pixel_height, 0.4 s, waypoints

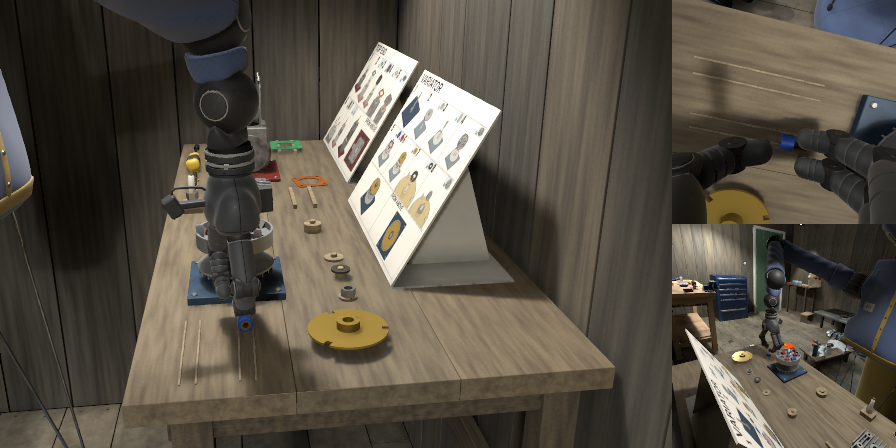R -127 413 849, 1 100 0, -29 0 96, 22, tips 0 -23 159, 15 22 160, -15 22 160. Base. Camera 456, 0 34 94, 100 0 0

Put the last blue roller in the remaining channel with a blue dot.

R239317018500501500501t500500500i500500500m500500500 B500500500
